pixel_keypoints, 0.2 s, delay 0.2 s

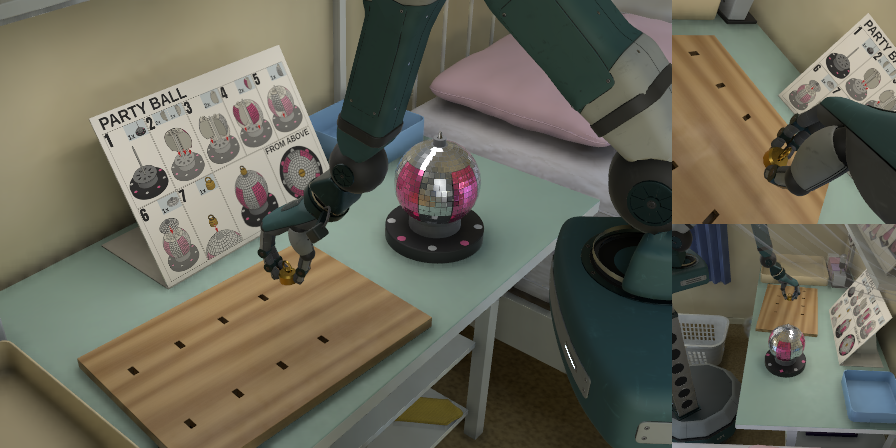R -68 71 1213, 2 84 54, -83 -29 48, 18, tips 15 31 124, 24 66 125, 6 64 125. Base. Camera 833, -1 -84 -55

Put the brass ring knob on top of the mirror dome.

R495376523502486523492477519t501514496i498491497m499492497 B500500500
